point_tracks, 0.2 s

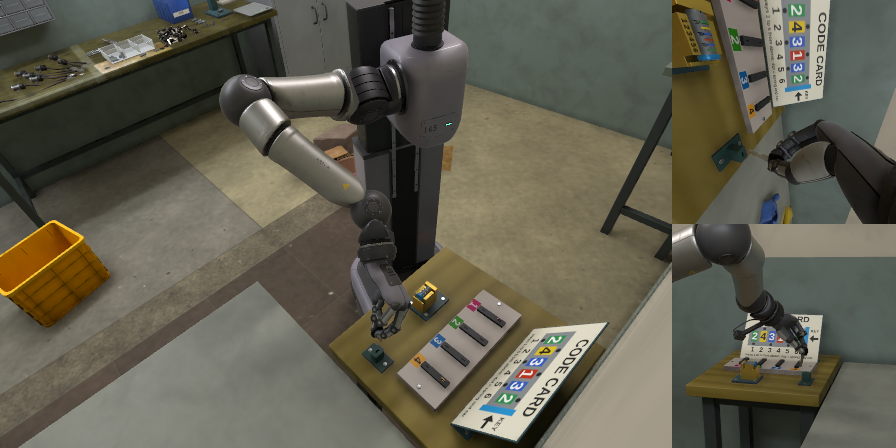R 72 178 678, -33 89 30, 66 45 -60, 1, tips 13 33 104, 19 47 105, 6 46 105, -8 36 47. Base. Camera 695, -11 -71 -70
0: (404.8, 266.8, 0.643)
1: (373.2, 323.9, 0.685)
2: (381.9, 331.3, 0.672)
3: (0.013, 0.033, 0.104)
4: (0.019, 0.047, 0.105)
5: (0.006, 0.046, 0.105)
6: (-0.008, 0.036, 0.047)
base: (0.000, 0.000, 0.000)

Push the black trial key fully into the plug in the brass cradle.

0: (396.7, 265.6, 0.623)
1: (377.9, 317.2, 0.692)
2: (386.4, 324.3, 0.680)
3: (0.015, 0.050, 0.098)
4: (0.018, 0.041, 0.102)
5: (0.005, 0.037, 0.101)
